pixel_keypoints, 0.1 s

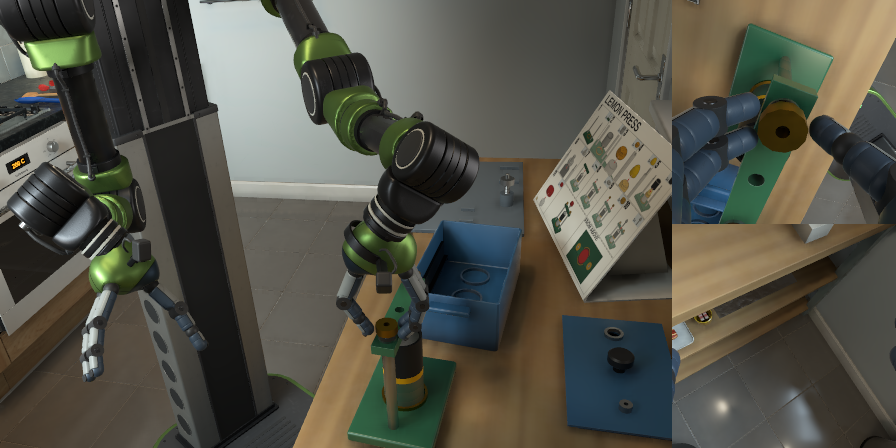R -240 164 792, 36 90 -25, -71 9 -70, 126, tips 0 -75 146, 12 74 147, -12 74 147. L 65 131 811, 11 88 47, -99 5 12, 31, tips 0 25 146, 12 -23 147, -12 -23 147. Base. Camera 707, -9 -88 -47

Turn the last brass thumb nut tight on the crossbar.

R288561500i500500500m500500500 L542531499527653493569643505t500499500i500500500m500500500 B500500500
